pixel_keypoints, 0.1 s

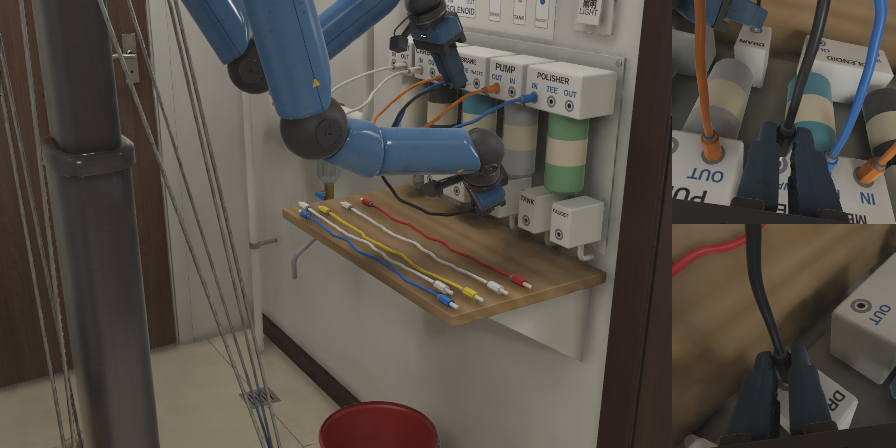R 274 -35 1571, 16 38 91, -39 -82 41, 13. L 220 -267 1535, 42 75 52, -49 -29 82, 13. Base. Camera 590, -2 -94 -34

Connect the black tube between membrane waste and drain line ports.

R653426507656471508651459505 L596199502615283498622285505 B500500500
